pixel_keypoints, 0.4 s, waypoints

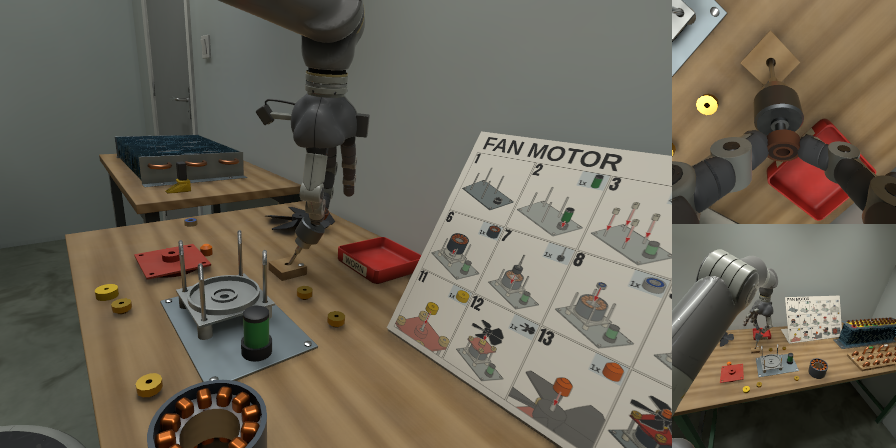R -25 -32 629, -6 88 47, 21 -45 87, 19, tips 0 -23 175, 30 95 177, 0 20 177, -30 95 176. Camera 1111, 5 -94 -33

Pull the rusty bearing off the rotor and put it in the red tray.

R489359528483473515485467496t500536482i500498501m500447463r500498500
